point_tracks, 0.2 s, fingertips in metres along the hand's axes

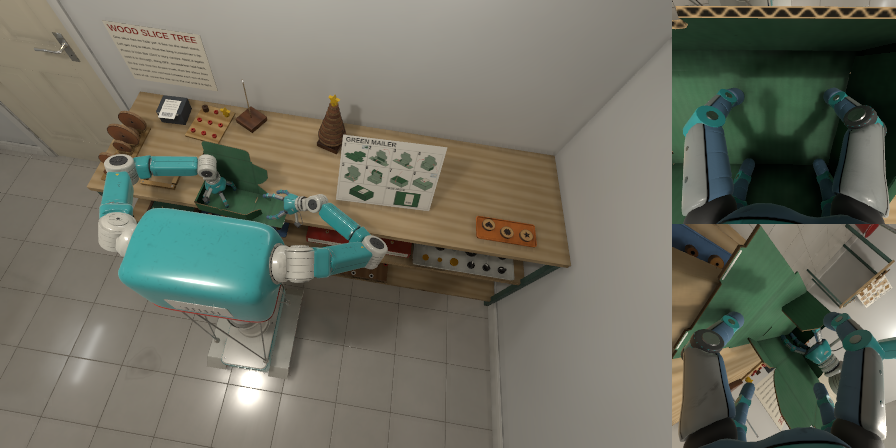R -259 -82 1481, -87 -1 49, -42 -51 -75, 110, tips 0 -62 123, 61 0 123, 0 62 123, -61 0 123. L -504 -127 1550, -4 44 90, -85 46 -26, 110, tips 0 62 124, 61 0 123, 0 -62 123, -62 0 123. Base. Camera 2176, 5 -44 -90
0: (296.6, 202.9, 1.422)
1: (281.3, 211.8, 1.530)
2: (264.3, 194.7, 1.432)
3 thumb: (0.000, -0.062, 0.123)
4 index: (0.061, 0.000, 0.123)
5 middle: (0.000, 0.062, 0.123)
6 ring: (-0.061, 0.000, 0.123)
10: (212.7, 178.9, 1.442)
11: (206.0, 200.6, 1.533)
12: (233.8, 187.7, 1.567)
13 thumb: (0.000, 0.062, 0.124)
14 index: (0.061, 0.000, 0.123)
15 middle: (0.000, -0.062, 0.123)
16 ring: (-0.062, 0.000, 0.123)
base: (0.000, 0.000, 0.000)

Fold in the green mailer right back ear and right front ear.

0: (296.7, 202.9, 1.423)
1: (281.4, 211.8, 1.530)
2: (264.4, 194.7, 1.432)
3 thumb: (0.000, -0.062, 0.124)
4 index: (0.062, 0.000, 0.123)
6 ring: (-0.062, 0.000, 0.123)
10: (212.9, 179.1, 1.443)
11: (206.2, 200.8, 1.534)
12: (234.0, 187.9, 1.568)
14 index: (0.062, 0.000, 0.123)
16 ring: (-0.061, 0.000, 0.124)
